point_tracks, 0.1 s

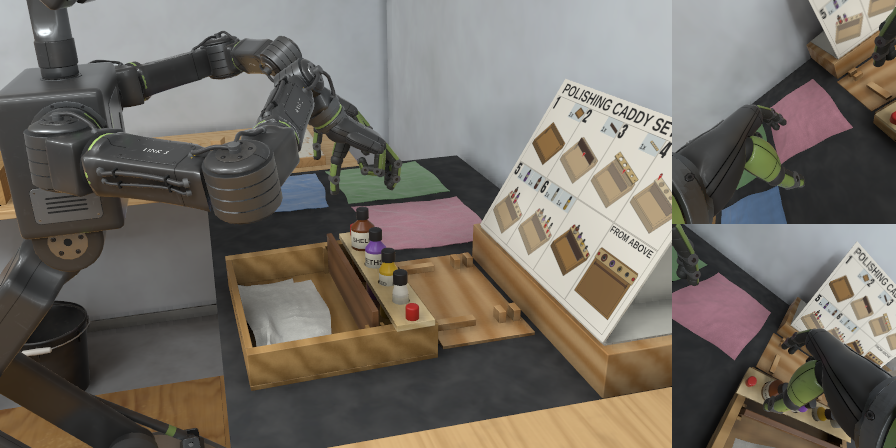R 47 -71 1242, 4 90 44, 98 -13 17, 85, tips 15 -3 124, 24 97 125, 7 96 125, -9 41 66, -22 39 60. L 11 -150 1427, 7 94 34, -98 12 -15, 85, tips 15 3 124, 24 -97 126, 6 -97 126, -10 -40 66, -21 -39 60. Base. Camera 591, -5 -92 -39
0: (359.9, 118.2, 1.189)
1: (332.8, 186.6, 1.233)
2: (389.8, 179.7, 1.251)
3: (0.015, -0.003, 0.124)
4: (0.024, 0.097, 0.125)
5: (0.007, 0.096, 0.125)
6: (-0.009, 0.041, 0.066)
7: (-0.022, 0.039, 0.060)
10: (336.7, 91.0, 1.387)
11: (315.3, 152.5, 1.419)
12: (365.4, 147.0, 1.435)
13: (0.015, 0.003, 0.124)
14: (0.024, -0.097, 0.126)
15: (0.006, -0.097, 0.126)
16: (-0.010, -0.040, 0.066)
17: (-0.021, -0.039, 0.060)
base: (0.000, 0.000, 0.000)

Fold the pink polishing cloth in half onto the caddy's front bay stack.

0: (374.6, 114.5, 1.213)
1: (347.5, 181.5, 1.258)
2: (403.4, 175.1, 1.274)
4: (0.024, 0.096, 0.125)
5: (0.006, 0.096, 0.125)
10: (350.0, 88.7, 1.412)
11: (329.1, 149.3, 1.445)
12: (378.1, 143.7, 1.460)
14: (0.024, -0.097, 0.125)
16: (-0.010, -0.040, 0.065)
17: (-0.021, -0.039, 0.059)
